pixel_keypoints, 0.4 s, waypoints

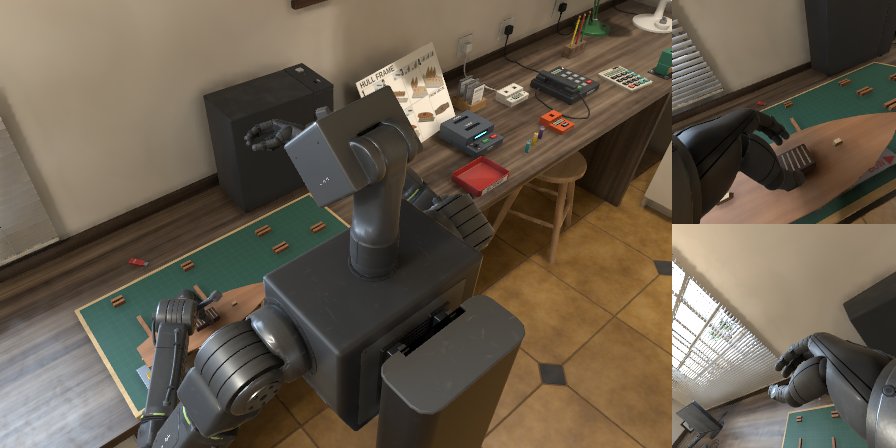R -176 -174 1175, -83 45 -31, -54 -56 63, 18, tips 13 24 105, 20 55 105, 5 54 105, -8 33 55, -18 33 50. L -302 202 1251, 31 48 82, 62 55 -56, 46, tips 13 -11 105, 20 -70 105, 5 -69 105, -8 -33 55, -18 -33 50. Base. Camera 1135, 0 -73 -68

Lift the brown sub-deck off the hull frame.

R465345500421383502415373498i500500499m500500500r500500500l500500500 L341609513375651514363626510t500501500i500502500m500501500r500500500l501500500 B500500500
